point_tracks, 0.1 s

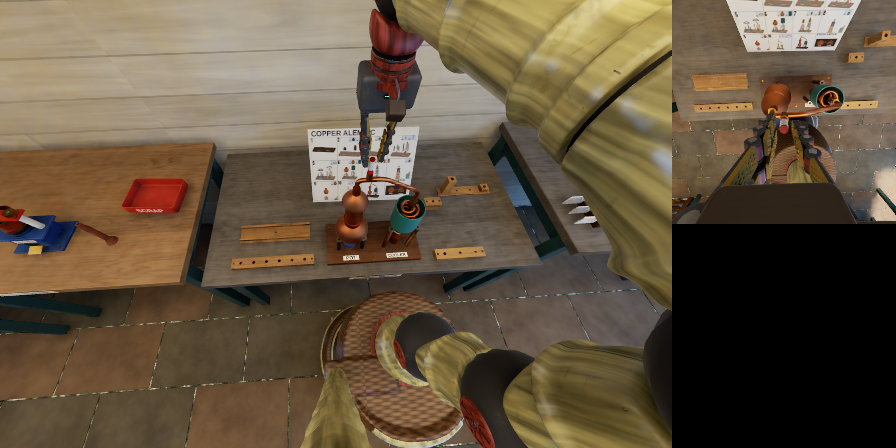R 82 -154 513, 0 46 89, 100 -6 3, 23. Base. Camera 872, 0 -47 -88
0: (382.5, 101.9, 0.407)
1: (362.7, 152.8, 0.512)
2: (382.2, 151.8, 0.514)
base: (0.000, 0.000, 0.000)

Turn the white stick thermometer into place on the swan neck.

0: (387.6, 91.5, 0.371)
1: (365.2, 148.5, 0.477)
2: (386.2, 147.5, 0.479)
